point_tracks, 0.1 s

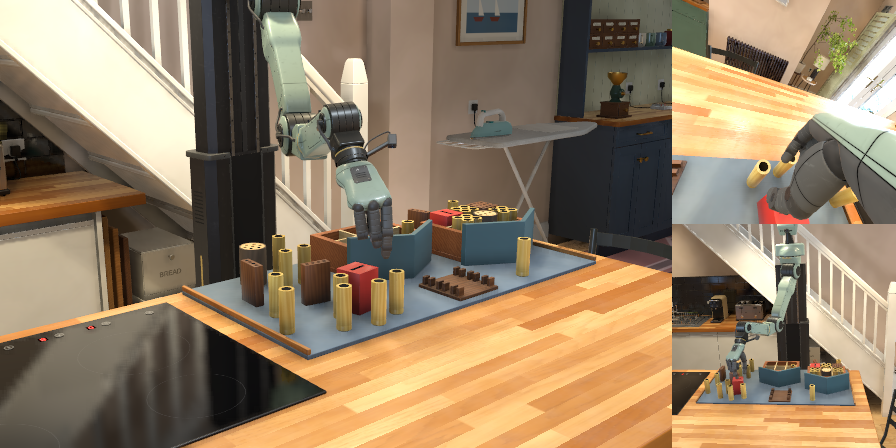R 87 40 1535, 15 94 29, 20 26 -94, 26, tips 20 25 148, 20 88 150, 8 52 89, -13 48 80. Base. Camera 1494, 0 -97 -25
0: (371.5, 184.1, 1.499)
1: (376.9, 240.3, 1.556)
2: (382.9, 247.2, 1.513)
3: (0.020, 0.025, 0.148)
4: (0.020, 0.088, 0.150)
5: (0.008, 0.052, 0.089)
6: (-0.013, 0.048, 0.080)
base: (0.000, 0.000, 0.000)

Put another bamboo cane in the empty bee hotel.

0: (373.1, 188.2, 1.461)
1: (373.4, 247.1, 1.515)
2: (379.0, 254.0, 1.471)
4: (0.020, 0.087, 0.150)
5: (0.008, 0.053, 0.089)
